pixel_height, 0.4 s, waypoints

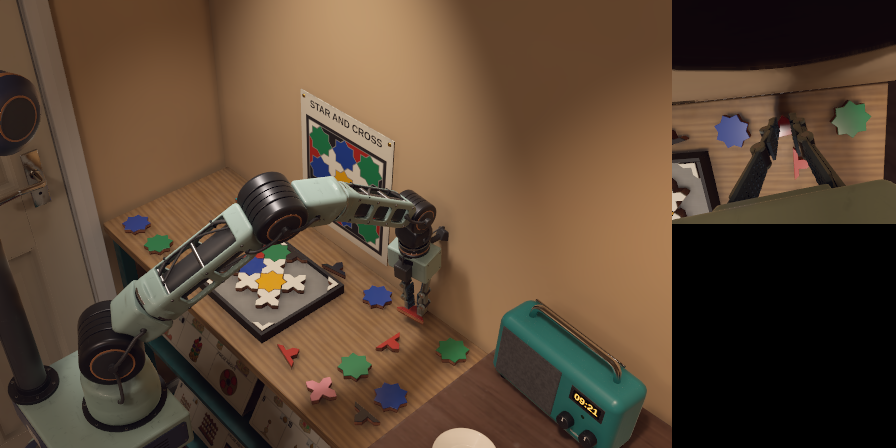R 178 1188 1222, 9 99 11, 78 0 -63, 19. Base. Camera 1241, 0 62 78, 100 0 0

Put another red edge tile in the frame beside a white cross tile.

R386293082499464500491
